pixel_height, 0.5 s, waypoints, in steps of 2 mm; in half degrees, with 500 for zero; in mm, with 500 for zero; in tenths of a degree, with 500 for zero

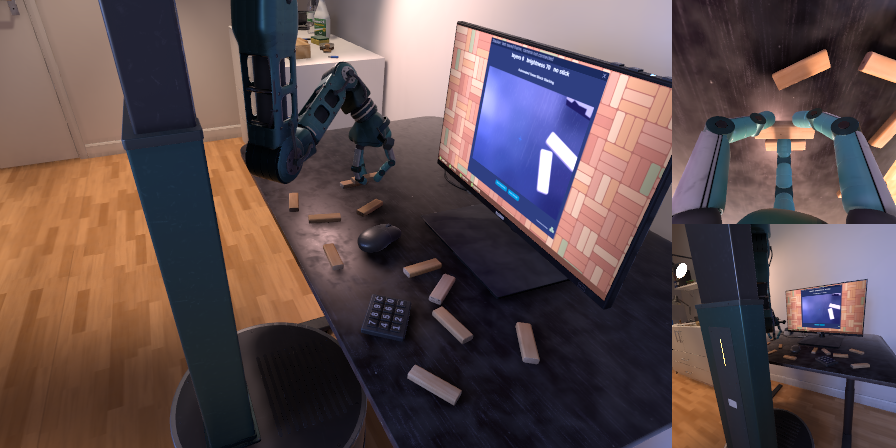R 81 482 955, 1 100 0, -99 1 12, 28, tips 0 -21 151, 18 10 150, -22 13 152. Base. Camera 1282, 0 55 84, 100 0 0

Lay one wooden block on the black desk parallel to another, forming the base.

R365179392501496501485t500503499i497498499m508495497 B500500500
